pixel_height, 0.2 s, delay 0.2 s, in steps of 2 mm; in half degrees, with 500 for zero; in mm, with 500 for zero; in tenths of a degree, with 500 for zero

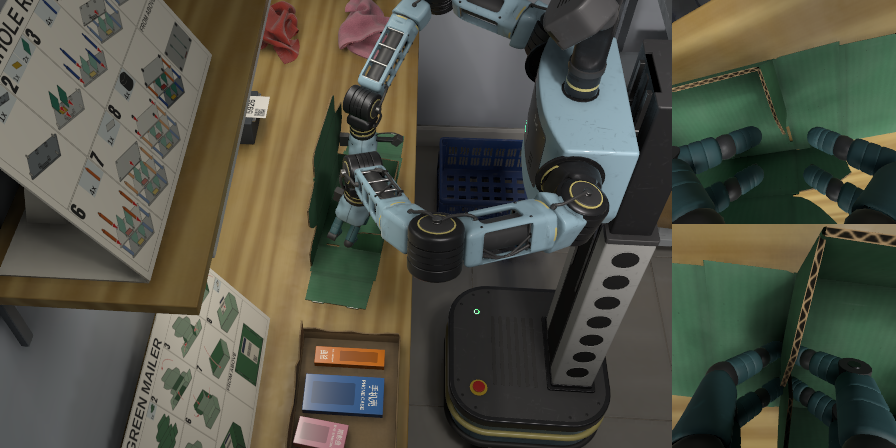R 19 1419 1287, 0 100 0, -9 0 -100, 0, tips 19 -7 130, 19 6 125, -19 8 125, -19 -6 124. L -13 1364 1066, -13 99 10, -44 3 -90, 34, tips 19 25 110, 19 -25 110, -19 -25 109, -19 25 109. Base. Camera 2235, -3 78 62, 100 3 0

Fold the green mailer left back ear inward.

R363174402500500500500t500516492i500482490m500486493r500512493 L324260424508565526499t500499500i500500500m500500501r500500501 B500500500
